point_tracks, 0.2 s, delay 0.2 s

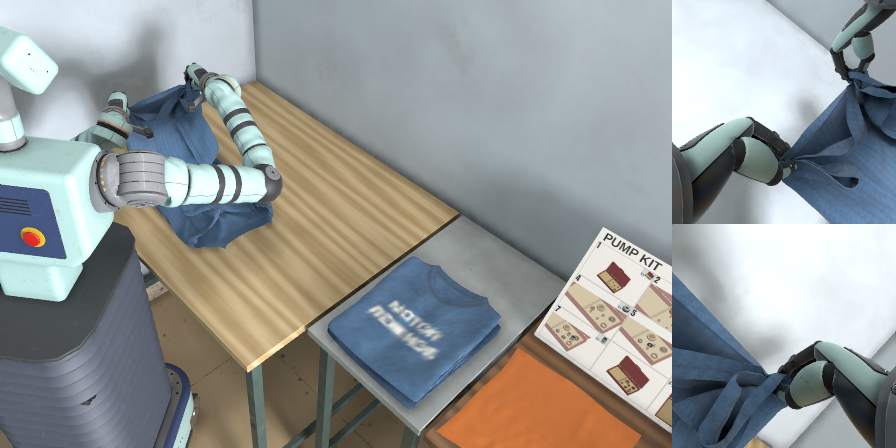R -403 -389 1690, -39 16 91, -39 -92 -1, 0, tips 14 36 102, 18 48 105, 3 47 104. L -551 -293 1580, -19 10 98, 15 99 -8, 0, tips 14 -34 103, 18 -46 105, 4 -46 104. Base. Camera 1174, 5 -72 -69
0: (198.2, 66.2, 1.582)
1: (191.5, 86.5, 1.690)
2: (188.7, 79.8, 1.690)
3: (0.014, 0.036, 0.102)
4: (0.018, 0.048, 0.105)
5: (0.003, 0.047, 0.104)
10: (115.8, 96.2, 1.463)
11: (123.7, 114.2, 1.579)
12: (122.7, 106.7, 1.581)
13: (0.014, -0.034, 0.103)
14: (0.018, -0.046, 0.105)
15: (0.004, -0.046, 0.104)
base: (0.000, 0.000, 0.000)

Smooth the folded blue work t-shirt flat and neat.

0: (203.5, 66.4, 1.566)
1: (195.6, 85.3, 1.675)
2: (192.8, 78.5, 1.674)
3: (0.015, 0.049, 0.097)
4: (0.017, 0.036, 0.100)
5: (0.003, 0.043, 0.102)
10: (119.7, 97.4, 1.446)
11: (127.2, 113.5, 1.563)
12: (126.1, 105.9, 1.563)
13: (0.015, -0.050, 0.096)
14: (0.017, -0.034, 0.100)
15: (0.004, -0.042, 0.102)
